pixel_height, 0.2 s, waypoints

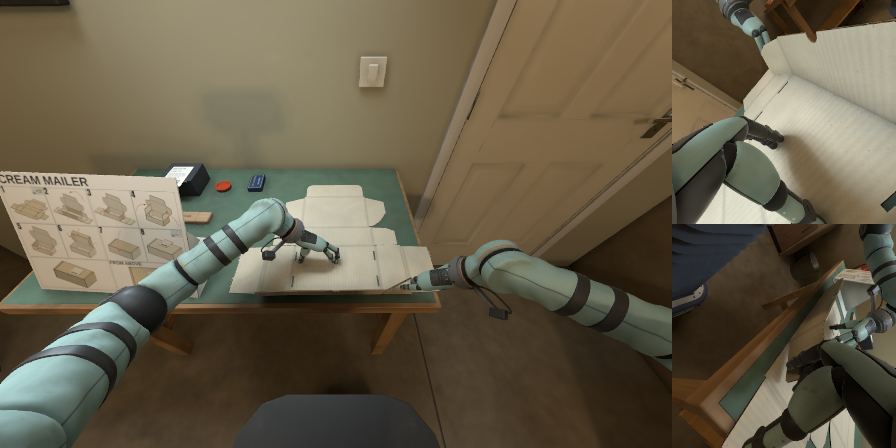R 217 517 256, 14 93 34, -99 13 5, 61, tips 12 -11 103, 13 89 104, 5 37 62. L -51 541 347, 4 100 1, -100 4 0, 81, tips 13 12 103, 18 -89 104, 4 -91 105. Base. Head 0 40. Camera 553, 0 74 67, 100 0 0

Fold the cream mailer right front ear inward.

R404269053472500500501t500500500i500500500m500500500 L316262000499500502494t501489503i500500500m502515502 B500500500 E501501
